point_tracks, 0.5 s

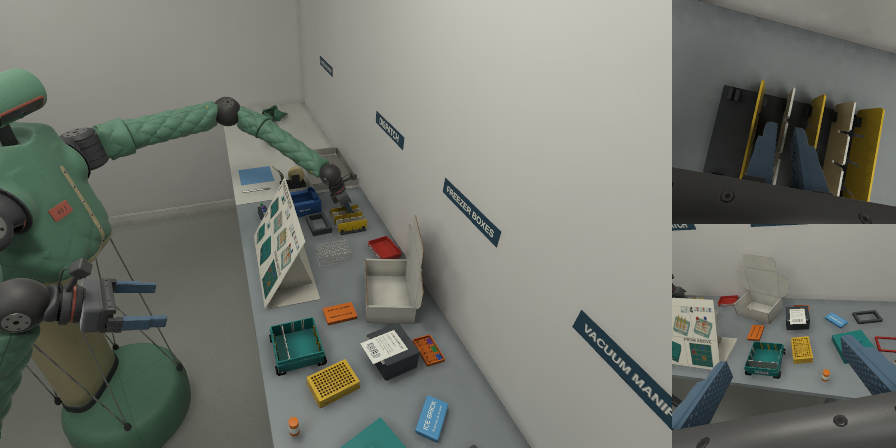R -355 155 785, 80 11 59, 51 39 -77, 110. L 60 -62 1779, 40 67 63, 28 56 -78, 16. Base. Camera 1042, 0 -81 -59
0: (80.7, 303.3, 0.714)
1: (147.8, 285.7, 0.835)
2: (158.8, 321.8, 0.735)
10: (337.9, 189.3, 1.704)
11: (349.8, 211.1, 1.765)
12: (347.4, 206.8, 1.793)
base: (0.000, 0.000, 0.000)

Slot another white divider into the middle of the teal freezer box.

0: (80.8, 303.3, 0.714)
1: (147.8, 285.7, 0.835)
2: (158.9, 321.8, 0.735)
10: (338.2, 189.4, 1.705)
11: (349.6, 210.3, 1.771)
12: (348.1, 207.7, 1.788)
